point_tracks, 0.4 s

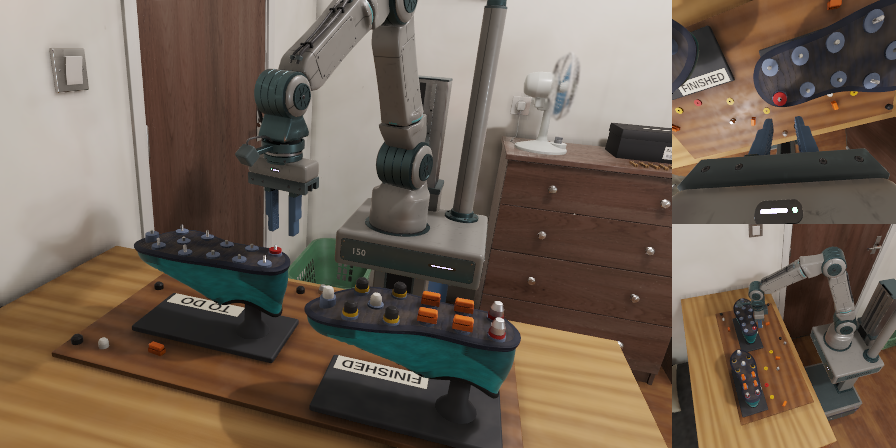R -91 3 833, -4 92 40, -89 -21 41, 31. Base. Camera 1334, 6 -93 -36
0: (282.3, 157.5, 0.785)
1: (295.1, 227.8, 0.822)
2: (270.5, 221.6, 0.843)
base: (0.000, 0.000, 0.000)

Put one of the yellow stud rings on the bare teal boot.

0: (308.4, 192.0, 0.833)
1: (319.8, 256.7, 0.871)
2: (295.2, 250.7, 0.890)
